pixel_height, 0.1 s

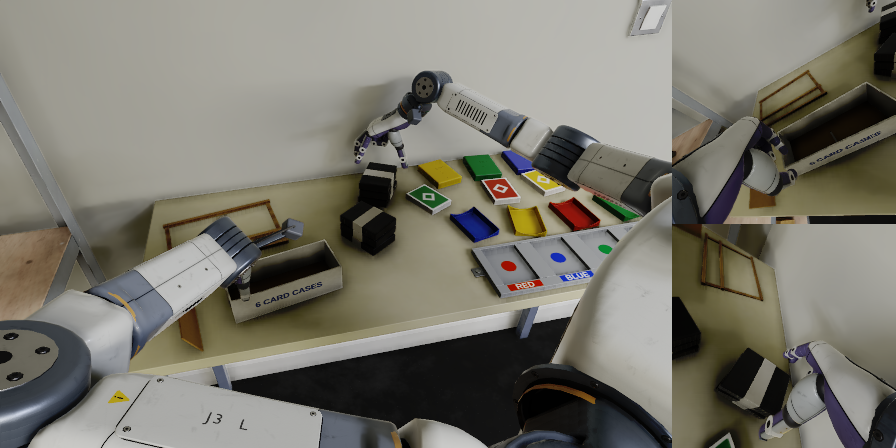R 93 586 967, 0 100 0, -95 0 31, 96, tips 15 -12 123, 24 106 124, 7 106 125, -10 40 66, -22 40 59. L -186 574 541, 3 100 8, 47 6 -88, 13, tips 15 -27 125, 15 -67 125, 6 -43 74, -10 -41 67, -21 -40 59. Base. Camera 671, -2 63 78, 100 3 0

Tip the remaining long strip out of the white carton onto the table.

R380160085500500500500t500500500i500500499m500500500r500500500l500500500 L270275095497507505499t500500500i500500500m500500500l500500500 B500500500
